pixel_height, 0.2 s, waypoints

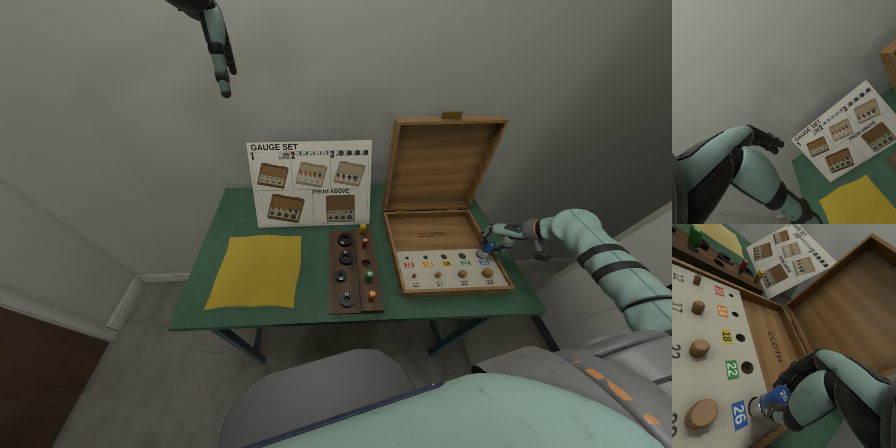R 475 571 396, 0 100 0, -60 0 80, 17, tips 14 22 104, 19 52 105, 3 52 104. L -162 114 383, 0 100 0, 24 0 -97, 81, tips 13 10 103, 18 -89 104, 3 -90 105. Base. Head -14 49. Camera 658, 0 76 65, 100 0 0

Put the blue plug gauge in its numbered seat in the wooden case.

R487247079500500500485t503522493i499486494m501493497 L226077544 B500500500
